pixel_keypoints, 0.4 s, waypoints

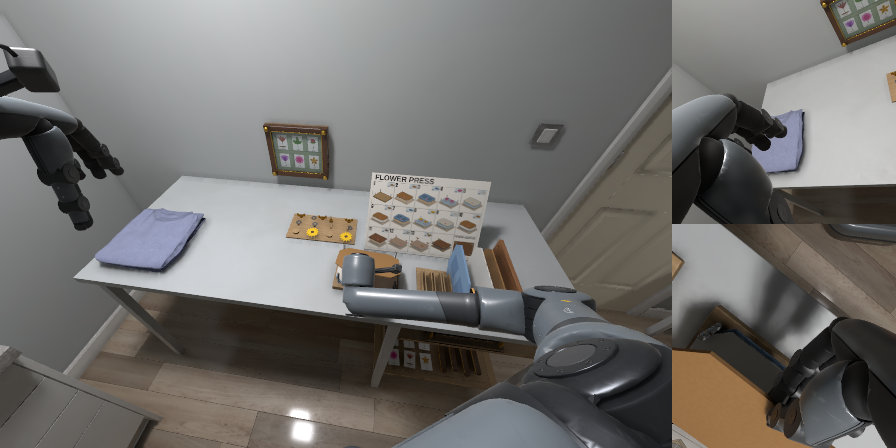R 95 154 784, 17 -28 95, -5 96 29, 0, tips 17 40 123, 24 55 124, 6 54 124, -14 43 57. L -317 -44 333, 0 73 69, 37 64 -67, 96, tips 17 13 122, 29 -106 123, 6 -107 125, -18 -107 121. Base. Head -22 43. Camera 774, 0 -73 -69

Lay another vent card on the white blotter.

R526606541529571535529580535t504526488i499487494m500487493r500499501 L181301501 B501500501
